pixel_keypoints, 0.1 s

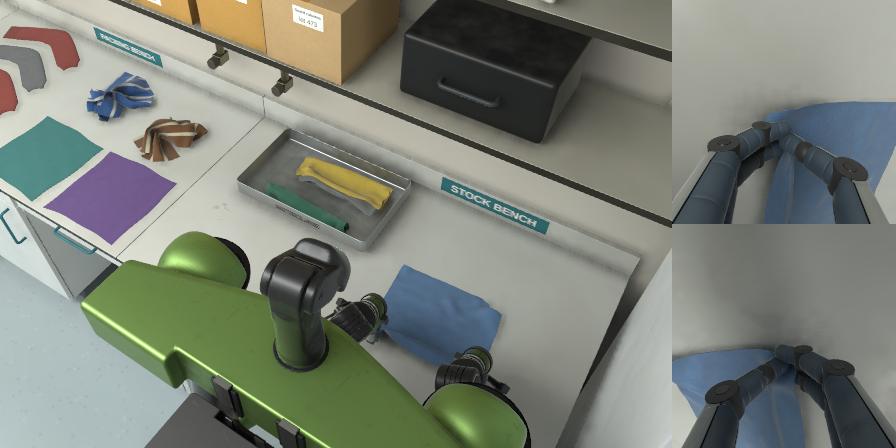R 314 358 1516, 15 43 89, -56 78 -28, 0, tips 0 -4 144, 12 0 145, -12 4 147. L 98 254 1607, 16 43 89, 47 -82 32, 0, tips 0 4 142, 12 -2 143, -12 -7 145. Base. Camera 1437, -1 -64 -77

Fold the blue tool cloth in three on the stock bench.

R633719499633732498629743498t500519489i500487493m500483491 L531638499538655499534666498t500487493i500508496m500513494 B500500500
